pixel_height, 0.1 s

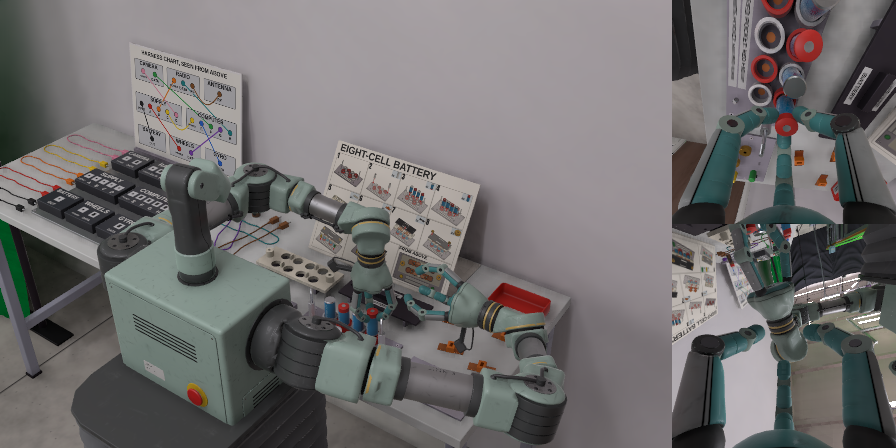R 144 1033 1337, -81 0 59, -42 -71 -57, 51, tips 0 -33 147, 29 16 146, -29 17 147. L 49 1176 1428, 1 100 2, -15 -2 99, 20, tips 0 20 146, 13 -8 146, -16 -9 146. Base. Camera 1263, -1 55 84, 100 3 0

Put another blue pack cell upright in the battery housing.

R418286230500500500501t500500500i500500500m500501500 L371316078500500500485t500485493i482511489m518511489 B500500500
